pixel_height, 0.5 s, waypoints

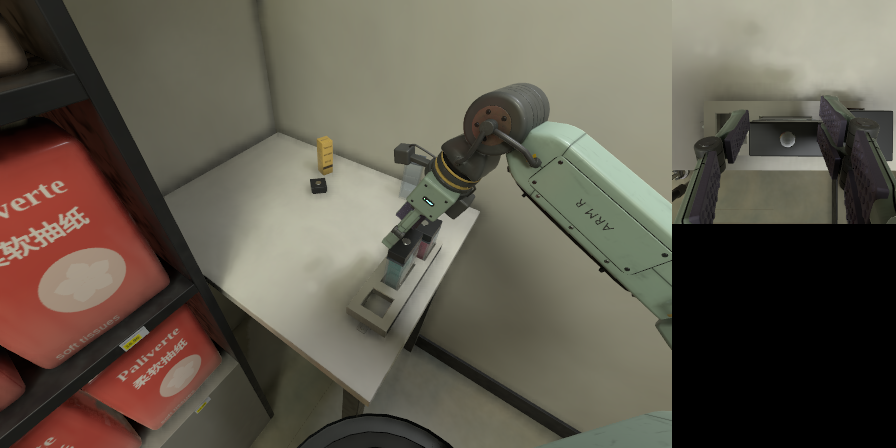R 115 384 381, -31 93 22, 59 1 81, 60. Base. Head 18 45. Camera 532, 0 70 71, 100 0 0

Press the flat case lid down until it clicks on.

R400227147501500500440 B500500500 E500500
